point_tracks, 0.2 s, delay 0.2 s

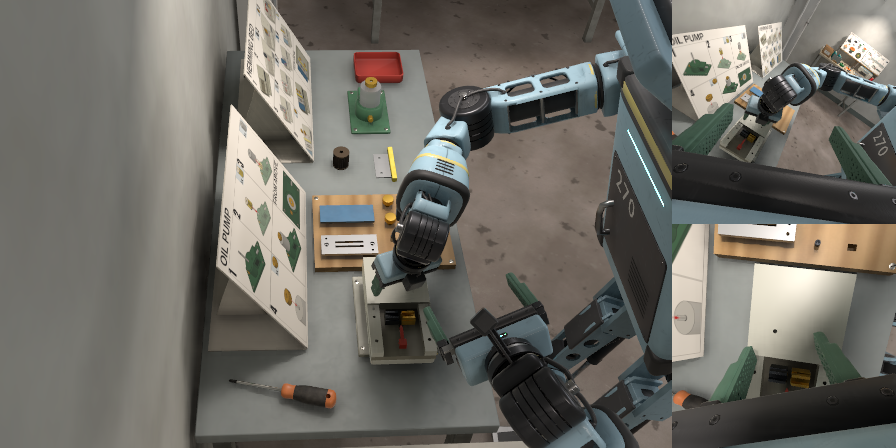R 111 112 1360, -15 44 88, 92 -26 29, 66. L 183 103 969, -21 -49 85, 92 -38 1, 110. Base. Camera 1193, 3 -66 -75
0: (409.0, 256.9, 1.254)
1: (372.8, 289.0, 1.347)
2: (413.8, 276.0, 1.372)
10: (507.8, 356.7, 0.867)
11: (515.6, 280.9, 0.970)
12: (426.5, 317.9, 0.969)
base: (0.000, 0.000, 0.000)

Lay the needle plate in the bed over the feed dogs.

0: (415.0, 218.0, 1.333)
1: (367.1, 251.7, 1.405)
2: (392.7, 223.1, 1.458)
10: (508.0, 356.8, 0.867)
11: (515.8, 281.0, 0.970)
12: (426.7, 318.0, 0.969)
